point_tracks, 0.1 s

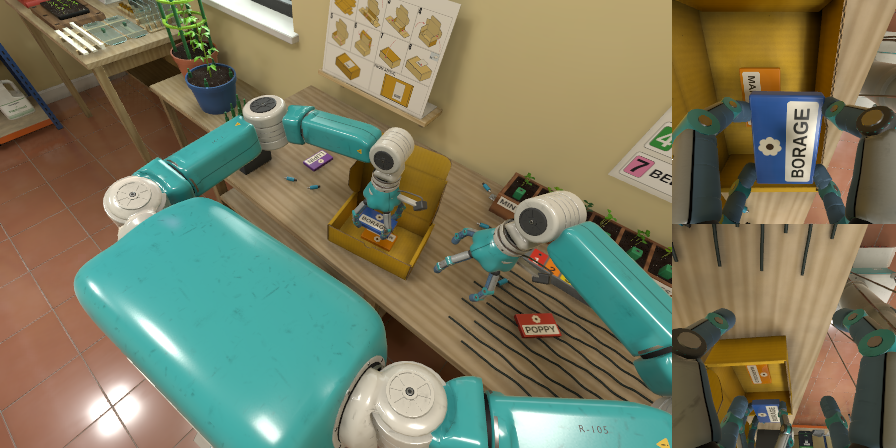R 261 88 659, -24 46 86, -96 0 -27, 106, tips 0 -60 123, 60 0 123, 0 60 123, -60 0 123. L 101 -9 796, -3 62 79, 24 77 -59, 76, tips 0 47 123, 41 0 123, 0 -42 123, -45 0 123. Base. Camera 733, 3 -61 -79
0: (504.6, 242.0, 0.557)
1: (490.3, 265.3, 0.676)
2: (436.8, 267.7, 0.643)
3: (0.000, -0.060, 0.123)
4: (0.060, 0.000, 0.123)
5: (0.000, 0.060, 0.123)
6: (-0.060, 0.000, 0.123)
10: (383.6, 184.3, 0.702)
11: (382.5, 234.8, 0.768)
12: (370.3, 204.9, 0.824)
13: (0.000, 0.047, 0.123)
14: (0.041, 0.000, 0.123)
15: (0.000, -0.042, 0.123)
16: (-0.045, 0.000, 0.123)
base: (0.000, 0.000, 0.000)

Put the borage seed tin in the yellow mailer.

0: (504.5, 242.0, 0.556)
1: (490.2, 265.3, 0.676)
2: (436.7, 267.7, 0.642)
10: (387.2, 183.3, 0.707)
11: (385.1, 230.9, 0.778)
12: (374.7, 205.9, 0.826)
13: (0.000, 0.032, 0.121)
14: (0.021, 0.003, 0.119)
15: (0.000, -0.023, 0.119)
16: (-0.024, 0.003, 0.119)
